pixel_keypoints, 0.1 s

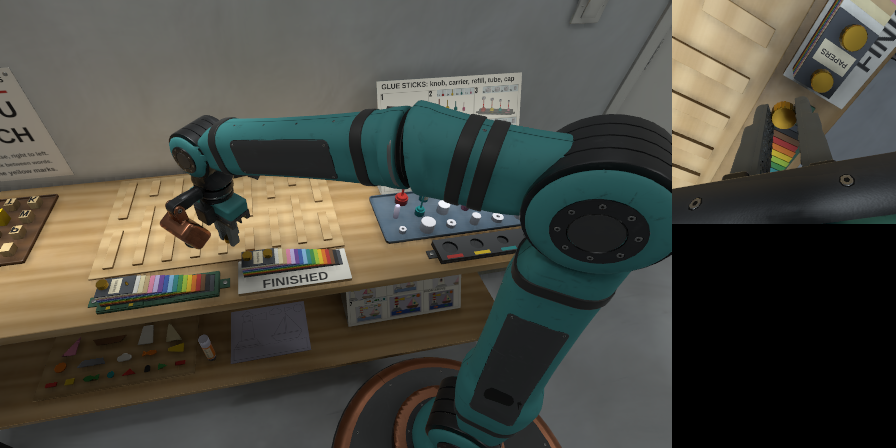R -227 27 766, -2 70 72, 82 42 -39, 20. Camera 1448, 2 -70 -71

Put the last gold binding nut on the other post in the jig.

R335471468344536460361535481
